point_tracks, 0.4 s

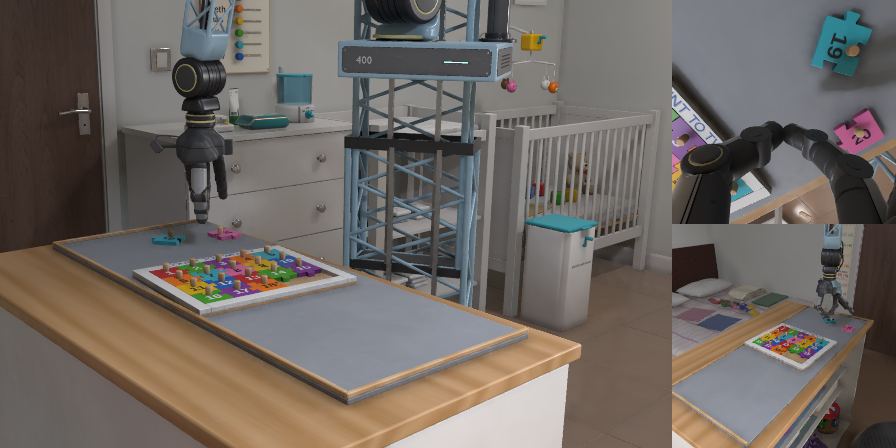R -279 -27 1736, -1 97 24, -3 -24 97, 0, tips 0 -12 176, 30 124 158, 0 8 178, -30 123 158. Base. Camera 480, 1 -97 -24
0: (200.3, 153.2, 1.708)
1: (201.1, 211.1, 1.727)
2: (202.2, 209.0, 1.746)
3: (0.000, -0.012, 0.176)
4: (0.030, 0.124, 0.158)
5: (0.000, 0.008, 0.178)
6: (-0.030, 0.123, 0.158)
base: (0.000, 0.000, 0.000)

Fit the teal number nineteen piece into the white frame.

0: (185.5, 154.2, 1.740)
1: (184.8, 212.1, 1.749)
2: (189.3, 207.8, 1.789)
3: (0.000, -0.024, 0.176)
4: (0.030, 0.124, 0.157)
5: (0.000, 0.022, 0.178)
6: (-0.030, 0.124, 0.157)
